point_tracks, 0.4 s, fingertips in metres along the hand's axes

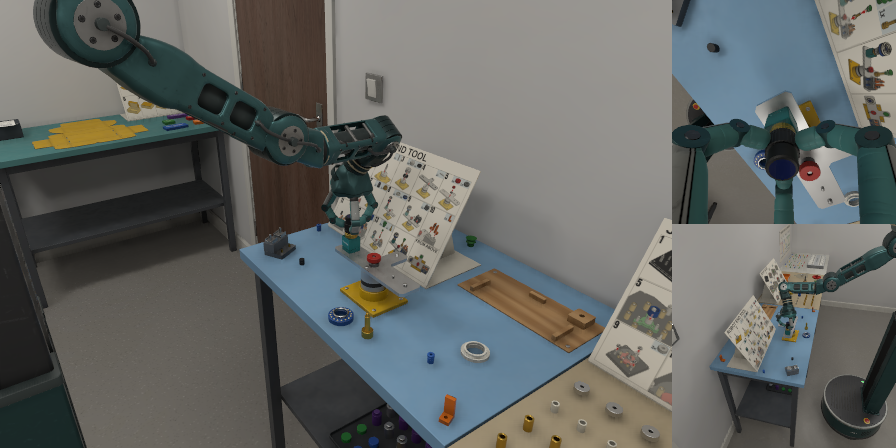R 37 12 1204, 2 90 43, 91 16 -37, 28, tips 0 -23 136, 18 11 136, -19 11 136. Base. Camera 1529, -2 -90 -44
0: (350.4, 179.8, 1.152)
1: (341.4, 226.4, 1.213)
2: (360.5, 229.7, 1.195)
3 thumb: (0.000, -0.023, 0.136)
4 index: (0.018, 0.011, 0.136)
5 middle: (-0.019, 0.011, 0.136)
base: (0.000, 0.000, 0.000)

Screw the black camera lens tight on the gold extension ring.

0: (350.0, 180.4, 1.152)
1: (347.7, 225.7, 1.218)
2: (353.2, 231.4, 1.191)
3 thumb: (0.000, -0.020, 0.135)
4 index: (0.014, 0.009, 0.134)
5 middle: (-0.014, 0.008, 0.133)
